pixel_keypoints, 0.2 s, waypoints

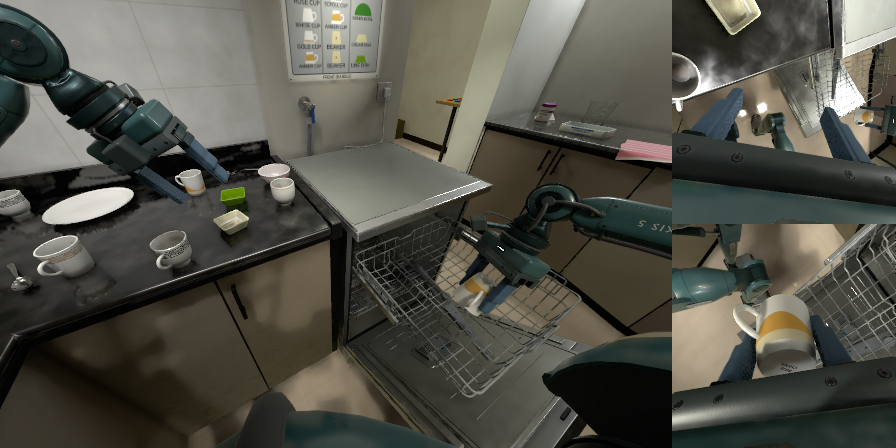R 285 142 456, -36 84 40, -4 -44 90, 57. L -234 -66 382, 41 54 74, 91 -33 -26, 87. Base. Head -14 37. Camera 1225, 0 -80 -60

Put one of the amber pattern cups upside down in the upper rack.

R673553527651640550631600530 L270359519370441511324460519 B500500500 E501500
